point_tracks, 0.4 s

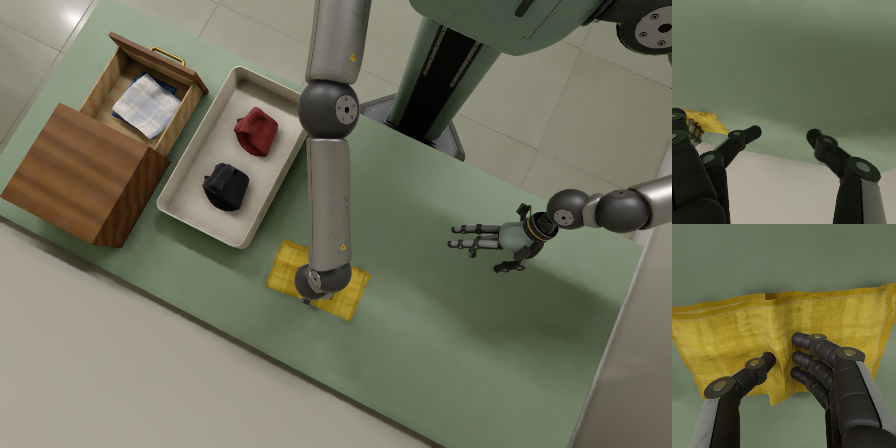R -47 147 973, -1 14 99, 92 39 -5, 18, tips 0 -19 145, 23 18 146, 0 17 146, -23 14 147. L 360 87 888, -34 49 80, 86 50 7, 52, tips 0 36 145, 23 -102 129, 0 -34 147, -23 -103 129. Base. Camera 1783, 0 -14 -99
0: (315.1, 279.4, 0.855)
1: (310.4, 276.3, 0.974)
2: (323.6, 282.0, 0.973)
3: (0.000, -0.019, 0.145)
4: (0.023, 0.018, 0.146)
5: (0.000, 0.017, 0.146)
6: (-0.023, 0.014, 0.147)
10: (523.8, 236.1, 0.792)
11: (498.7, 266.7, 0.891)
12: (473.5, 251.9, 0.886)
13: (0.000, 0.036, 0.145)
14: (0.023, -0.102, 0.129)
15: (0.000, -0.034, 0.147)
16: (-0.023, -0.103, 0.129)
base: (0.000, 0.000, 0.000)

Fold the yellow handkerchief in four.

0: (315.4, 279.1, 0.858)
1: (312.9, 276.8, 0.977)
2: (321.8, 280.7, 0.976)
3: (0.000, -0.012, 0.145)
4: (0.023, 0.013, 0.146)
5: (0.000, 0.010, 0.146)
6: (-0.023, 0.010, 0.147)
10: (523.8, 236.2, 0.792)
11: (498.8, 266.9, 0.891)
12: (473.3, 251.9, 0.886)
15: (0.000, -0.034, 0.146)
